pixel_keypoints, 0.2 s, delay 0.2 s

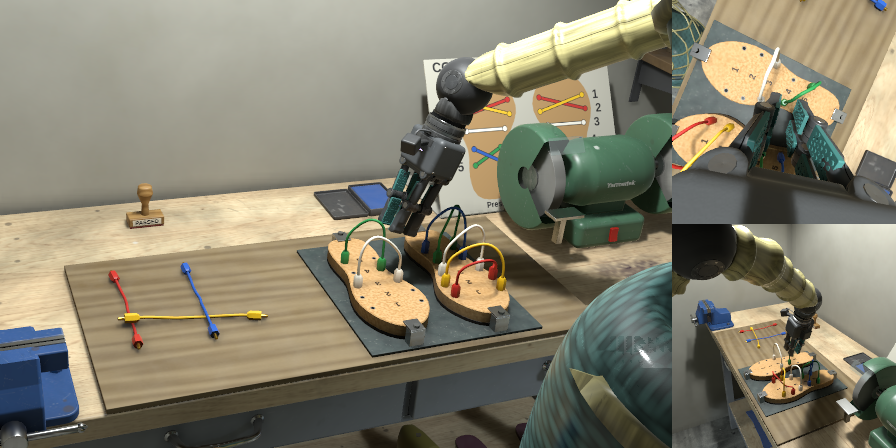R 102 -7 1513, -41 88 26, -50 -45 74, 19. Camera 1652, 8 -89 -46

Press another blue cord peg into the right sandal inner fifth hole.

R559364484540481465514464465
